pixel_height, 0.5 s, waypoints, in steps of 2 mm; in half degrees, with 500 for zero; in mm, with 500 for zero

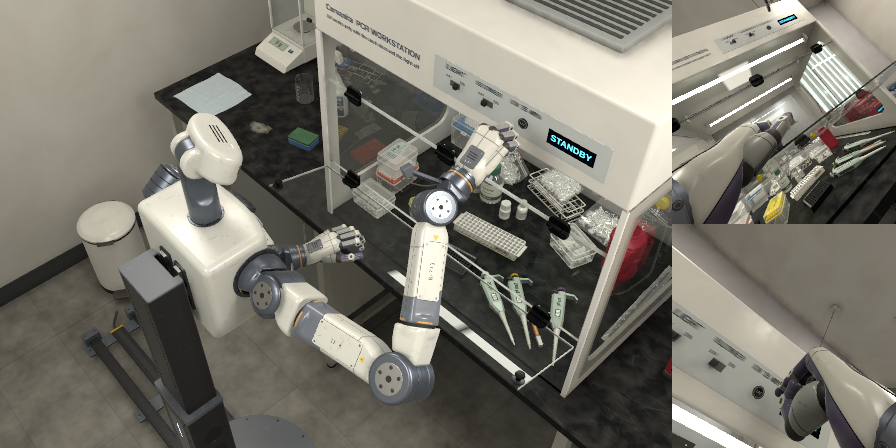R 298 926 1126, 72 31 62, 23 -95 21, 0, tips 21 44 80, 18 48 125, 6 43 74, -10 40 66, -22 38 59. L -8 1436 1271, 74 63 21, -61 77 -17, 0, tips 65 -96 80, 23 -78 103, 4 -84 111, -13 -78 106, -31 -68 91. Camera 2587, -3 72 70, 100 4 0

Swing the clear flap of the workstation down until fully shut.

R506135830t500500500i500500500m500500500r500500500l500500500 L359282516500500498500i500499501m500500500r500500500l500500500
